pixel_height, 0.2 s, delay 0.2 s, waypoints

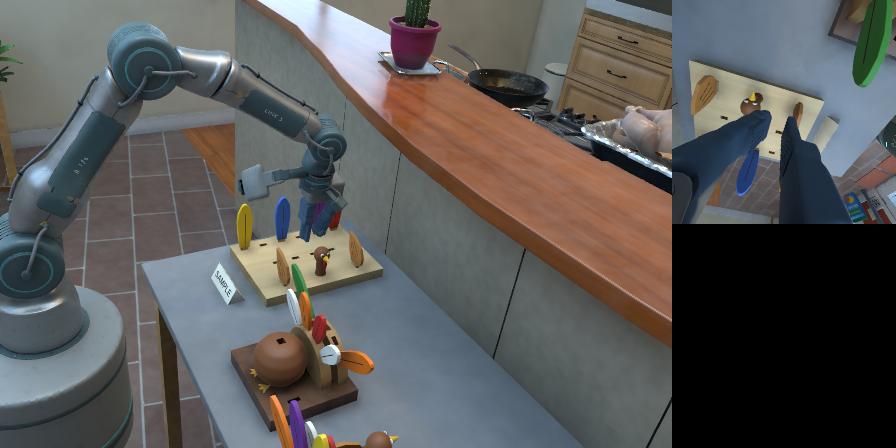R -2 734 1170, -8 99 13, -87 -1 -49, 18. Base. Camera 912, 4 52 86, 100 -9 0

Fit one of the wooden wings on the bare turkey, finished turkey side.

R321223164546500524499 B500499500
